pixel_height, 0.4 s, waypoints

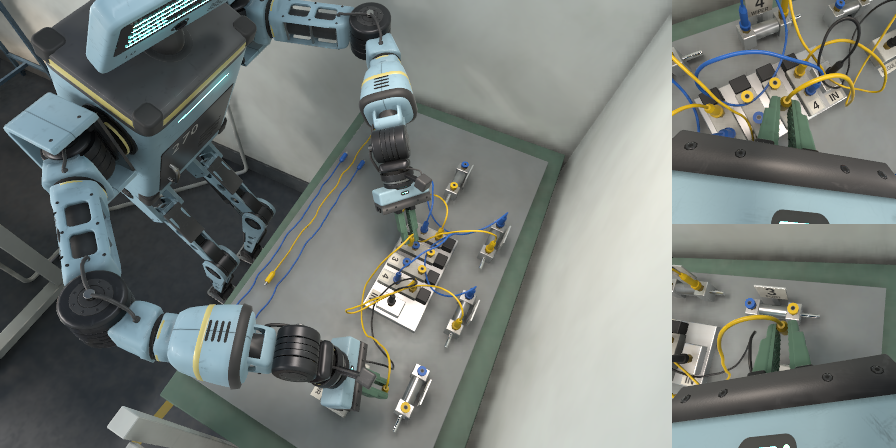R 69 815 143, 67 73 -12, -17 0 -99, 11. L 151 817 459, 23 74 -64, -94 -1 -35, 11. Base. Camera 939, -1 86 52, 100 1 0

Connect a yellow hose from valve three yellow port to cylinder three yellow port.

R386390120500500500489 L412241119500500500489 B500500500
